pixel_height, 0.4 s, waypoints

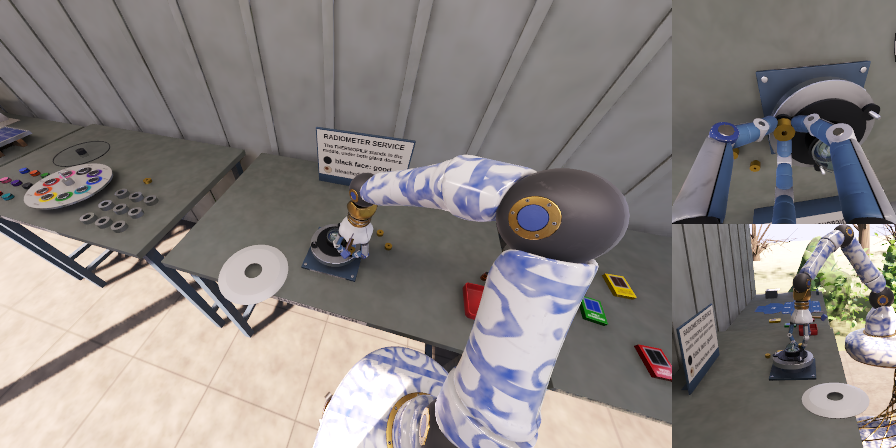R 46 586 422, -8 99 8, -63 -11 77, 18, tips 0 -17 145, 15 9 146, -14 9 146. Base. Head 17 48. Camera 673, 0 74 67, 100 0 0

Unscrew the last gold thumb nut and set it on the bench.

R350249087509389491485t500511495i485489491m516491491 B500500500 E499500
